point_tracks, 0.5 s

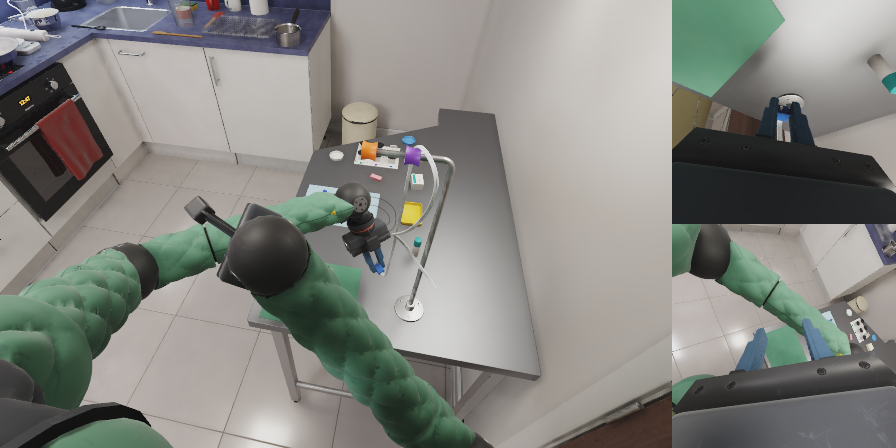R -159 27 591, -41 -4 91, 37 -92 13, 50. L 109 111 968, 33 81 48, 87 -46 17, 17. Camera 1689, 0 -67 -74
0: (252.1, 246.3, 0.482)
1: (229.3, 259.3, 0.587)
2: (246.2, 219.8, 0.596)
10: (362.4, 228.2, 0.910)
11: (381.6, 260.9, 0.971)
12: (369.9, 267.5, 0.964)

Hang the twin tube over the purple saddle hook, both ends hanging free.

0: (252.3, 246.3, 0.482)
1: (229.4, 259.2, 0.587)
2: (246.4, 219.8, 0.596)
10: (382.5, 221.7, 0.930)
11: (385.9, 263.1, 0.973)
12: (378.6, 263.5, 0.973)
